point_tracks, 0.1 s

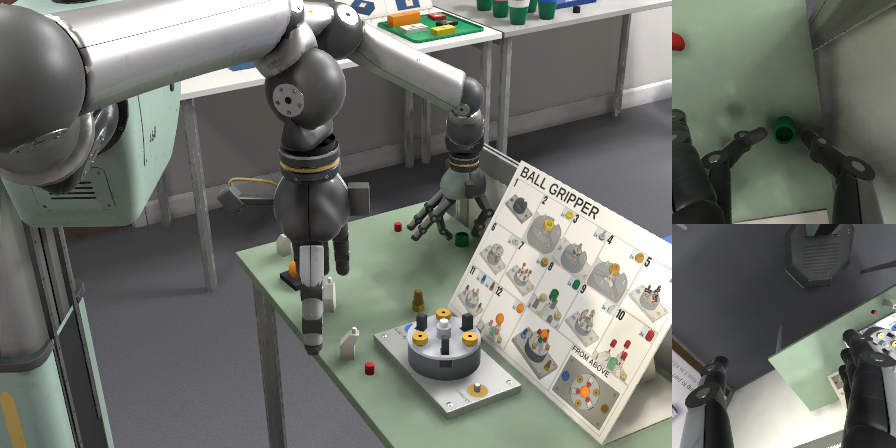R -19 78 935, 4 89 46, 5 -46 88, 126, tips 0 -75 145, 23 74 147, 0 74 147, -23 74 147. L 261 15 1819, 4 89 46, 99 -9 9, 38, tips 0 29 145, 23 -102 129, 0 -27 147, -23 -102 129. Base. Camera 897, -4 -89 -46
0: (310.9, 195.1, 0.880)
1: (312.3, 336.0, 0.871)
2: (321.4, 261.9, 1.000)
3: (0.000, -0.075, 0.145)
4: (0.023, 0.074, 0.147)
5: (0.000, 0.074, 0.147)
6: (-0.023, 0.074, 0.147)
10: (462.6, 177.7, 1.763)
11: (474.8, 229.0, 1.822)
12: (447.4, 231.7, 1.816)
13: (0.000, 0.029, 0.145)
14: (0.023, -0.102, 0.129)
15: (0.000, -0.027, 0.147)
16: (-0.023, -0.102, 0.129)
base: (0.000, 0.000, 0.000)

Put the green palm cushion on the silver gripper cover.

0: (310.9, 195.1, 0.880)
1: (312.3, 336.0, 0.871)
2: (321.4, 262.0, 1.000)
10: (462.2, 181.2, 1.768)
11: (474.4, 232.2, 1.826)
12: (447.0, 234.9, 1.821)
13: (0.000, 0.028, 0.145)
14: (0.023, -0.102, 0.130)
16: (-0.023, -0.103, 0.129)
